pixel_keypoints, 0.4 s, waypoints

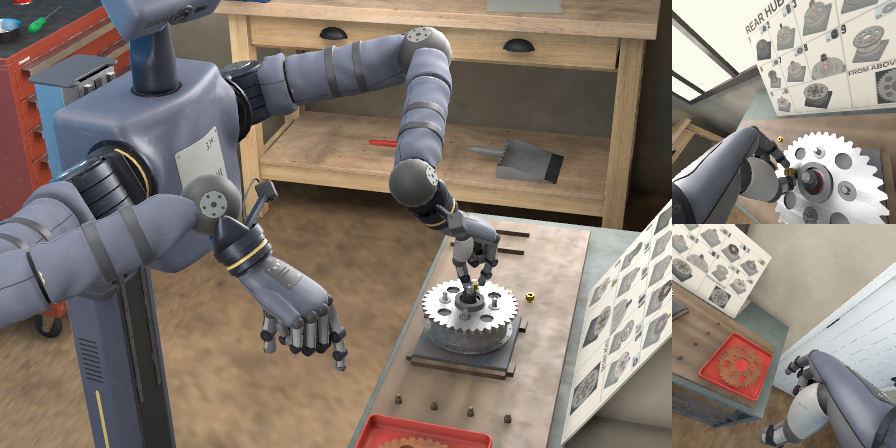R -39 159 1228, 4 88 48, 91 17 -39, 56, tips 15 -1 125, 15 95 126, 6 44 74, -10 40 65, -22 39 59. L 226 92 1609, 4 88 48, -92 22 -34, 2, tips 15 -35 125, 16 -60 126, 6 -43 74, -10 -40 66, -21 -39 60. Base. Camera 1826, -4 -88 -48

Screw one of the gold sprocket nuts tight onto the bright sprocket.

R461566501439678501496699500i500500500m500500499r500500500l501499499 L639486501631582504641583497t501486494i502513495m500500497r500500497l501500497 B500500500
